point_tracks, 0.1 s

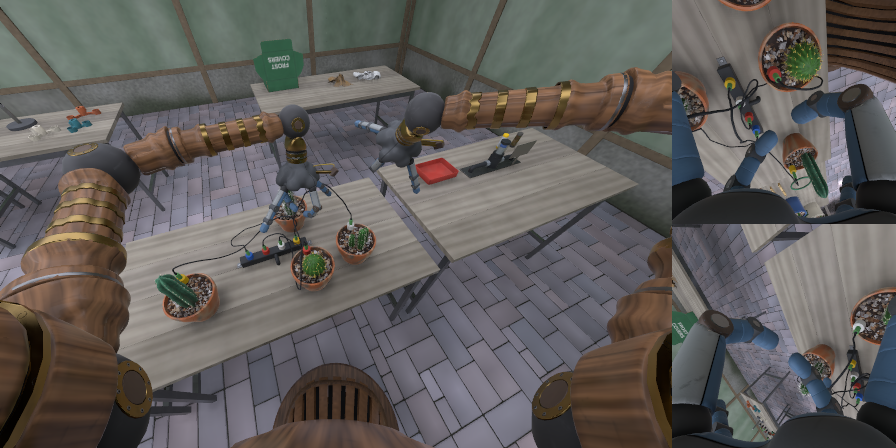R 169 -220 757, -7 4 100, -74 66 -8, 25, tips 0 -22 163, 146 0 157, 0 22 163, -146 0 157. L -118 -36 749, -3 82 57, 79 37 -49, 31, tips 0 26 163, 146 0 157, 0 -25 163, -146 0 157. Base. Camera 886, 0 -63 -78
0: (397.1, 143.7, 0.638)
1: (389.6, 153.6, 0.759)
2: (380.0, 162.0, 0.756)
3: (0.000, -0.022, 0.163)
4: (0.146, 0.000, 0.157)
5: (0.000, 0.022, 0.163)
6: (-0.146, 0.000, 0.157)
10: (297.4, 178.8, 0.680)
11: (305.4, 215.0, 0.736)
12: (294.4, 209.7, 0.761)
13: (0.000, 0.026, 0.163)
14: (0.146, 0.000, 0.157)
15: (0.000, -0.025, 0.163)
16: (-0.146, 0.000, 0.157)
base: (0.000, 0.000, 0.000)

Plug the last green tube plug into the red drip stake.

0: (397.0, 143.8, 0.638)
1: (389.7, 153.6, 0.760)
2: (379.9, 162.2, 0.756)
3: (0.000, -0.023, 0.163)
4: (0.147, 0.000, 0.157)
5: (0.000, 0.023, 0.162)
6: (-0.146, 0.000, 0.158)
10: (295.7, 176.4, 0.665)
11: (303.1, 212.9, 0.726)
12: (295.8, 205.4, 0.758)
13: (0.000, 0.025, 0.163)
14: (0.145, 0.000, 0.157)
